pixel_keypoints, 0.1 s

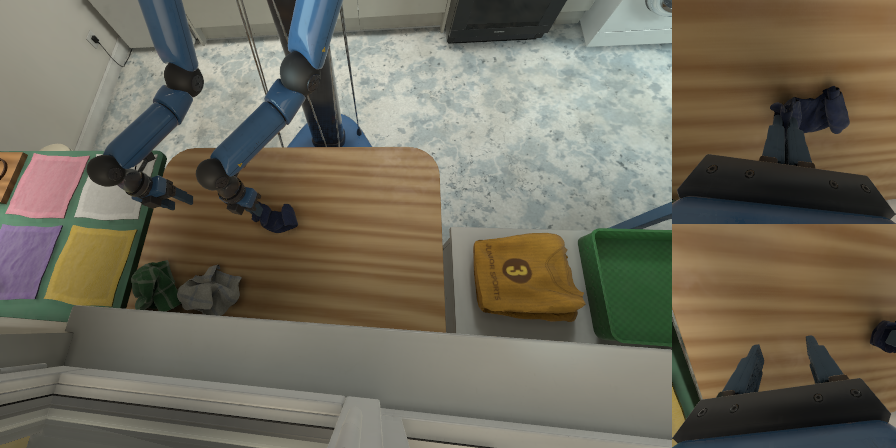R -482 -67 931, 32 27 91, 94 -23 -27, 60. L -244 -42 923, 22 34 91, 93 20 -30, 7. Base. Camera 1028, -12 -32 -94

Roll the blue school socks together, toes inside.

R310444500 L402453485425479489419477486 B500500500
